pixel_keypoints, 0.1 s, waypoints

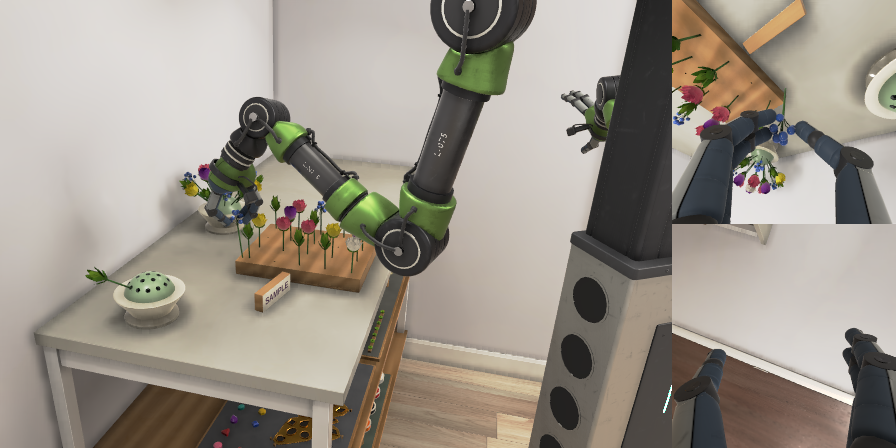R 623 -261 1469, -6 -18 98, -36 -92 -19, 126, tips 0 -75 146, 12 74 147, -12 74 147. L -205 -14 1166, -7 69 72, -87 31 -38, 22, tips 0 21 145, 12 -17 146, -12 -20 147. Base. Camera 1471, 3 -92 -39

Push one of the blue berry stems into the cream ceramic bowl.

R763348500i500500500m500500500 L363437441366501458379492452t500495498i500503499m500504498 B500500500
